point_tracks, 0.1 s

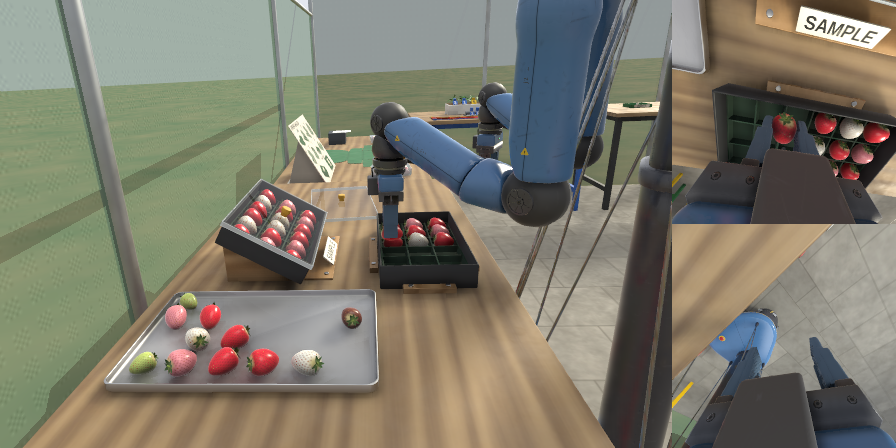R 448 -145 1325, 6 94 33, 55 -31 78, 71. L 115 10 955, 4 94 33, 6 -33 94, 32. Base. Camera 421, -5 -94 -34
0: (489.4, 132.9, 1.284)
1: (482.5, 177.4, 1.289)
2: (491.3, 170.5, 1.360)
10: (388.8, 172.3, 0.916)
11: (388.5, 223.6, 0.980)
12: (389.9, 231.9, 0.930)
base: (0.000, 0.000, 0.000)

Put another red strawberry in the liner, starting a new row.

10: (391.4, 173.2, 0.939)
11: (391.0, 223.0, 1.003)
12: (392.4, 231.2, 0.955)
